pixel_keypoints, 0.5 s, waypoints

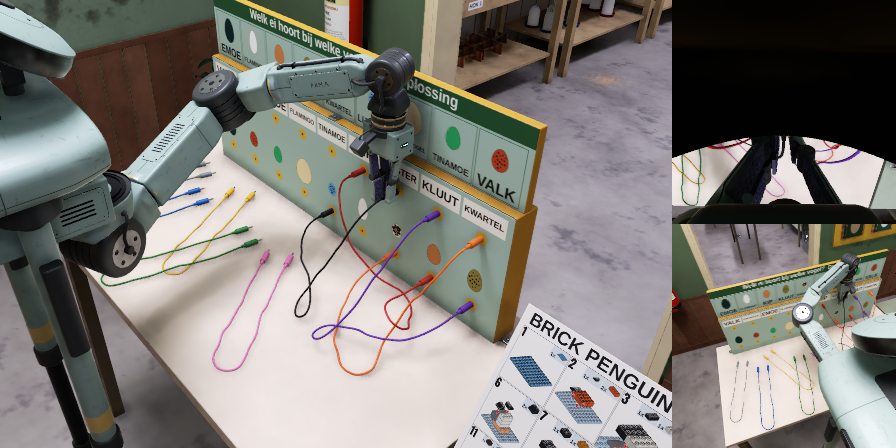R 96 -61 1293, 1 81 58, 65 44 -62, 11. Base. Camera 922, 0 -82 -58

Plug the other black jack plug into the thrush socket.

R554366505550444503557451509 B500500500
